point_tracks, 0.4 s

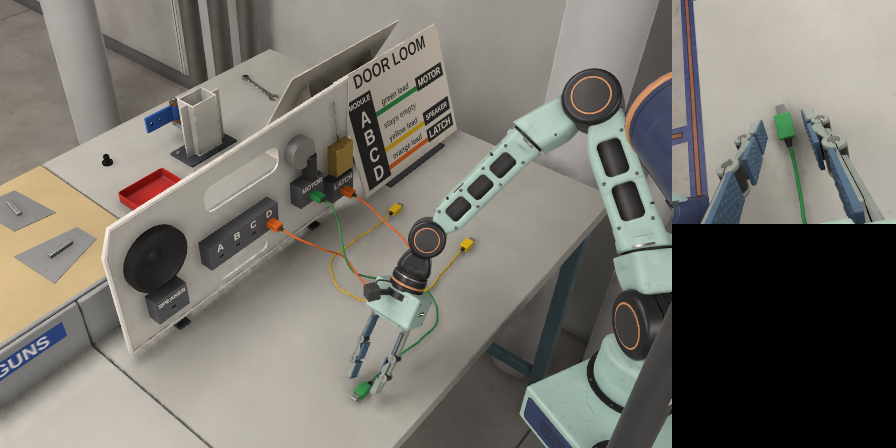R 57 276 1318, -37 90 21, -76 -43 49, 43. Base. Camera 1113, 0 -76 -65
0: (391.5, 316.3, 1.293)
1: (379.7, 382.8, 1.303)
2: (352.9, 364.7, 1.333)
base: (0.000, 0.000, 0.000)

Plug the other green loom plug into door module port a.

0: (391.9, 319.8, 1.299)
1: (378.5, 385.0, 1.310)
2: (354.8, 368.8, 1.338)
